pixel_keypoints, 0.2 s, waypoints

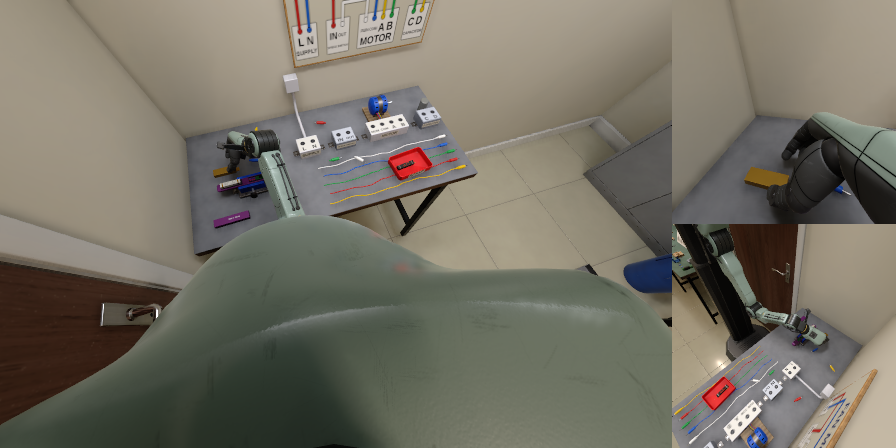R -387 -227 813, -59 47 66, -28 -88 38, 28, tips 19 24 149, 20 90 150, 8 52 89, -13 48 80. Base. Camera 1512, 0 -39 -92

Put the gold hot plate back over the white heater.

R403371505394412508393401503t500502500i500496500m500500499r500500500 B500500500
